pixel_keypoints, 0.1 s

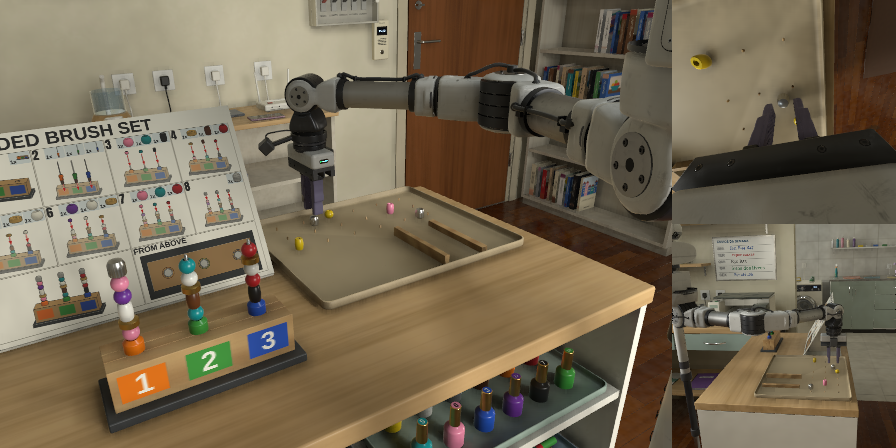R -46 -37 1062, 4 92 40, -50 -33 80, 27. Base. Camera 426, -3 -92 -39

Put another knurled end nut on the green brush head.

R474397507 B500500500
